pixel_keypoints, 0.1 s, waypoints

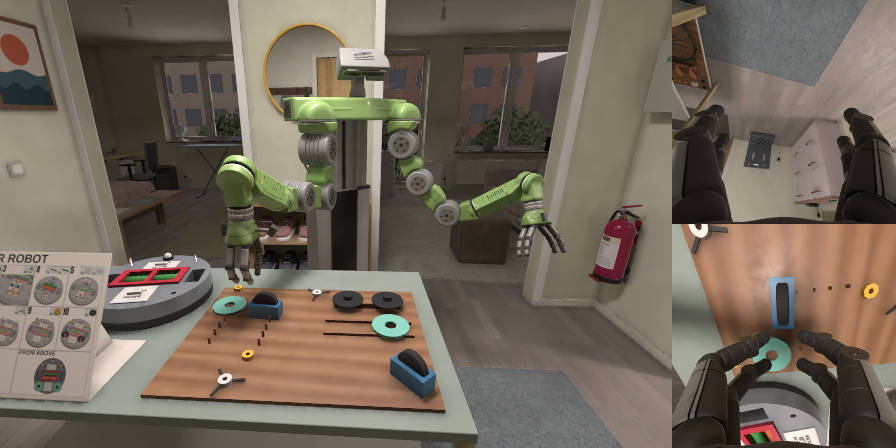R -227 128 834, 1 95 31, -15 30 -94, 30, tips 19 -23 147, 18 23 147, -18 22 146, -18 -23 147. L 739 98 1180, 10 99 -12, 98 -8 19, 126, tips 18 74 147, 18 -74 147, -18 -74 147, -18 74 147. Base. Camera 506, -1 -95 -31

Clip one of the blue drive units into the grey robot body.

R422521502430579506422595498t500499500i500500500m500500500r500500500 L697490500720536500685542500 B500500500
